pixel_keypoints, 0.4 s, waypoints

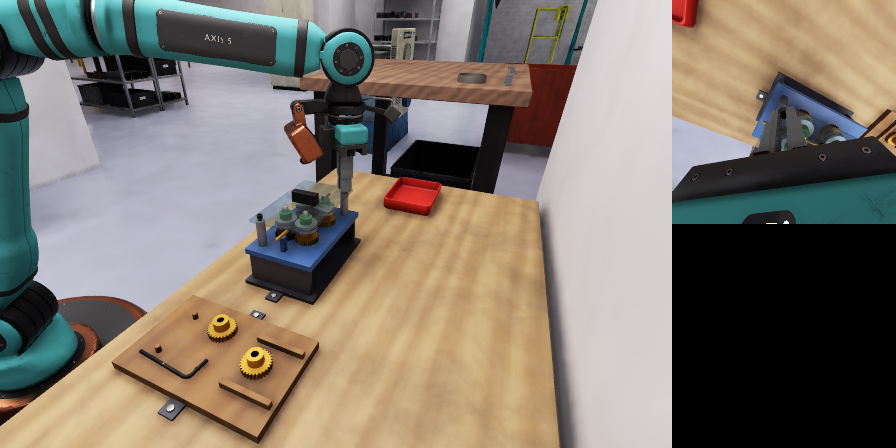R 17 -78 683, 0 87 49, 28 47 -84, 9. Camera 412, 0 -87 -49

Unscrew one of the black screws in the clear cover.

R508346499505436492511441505
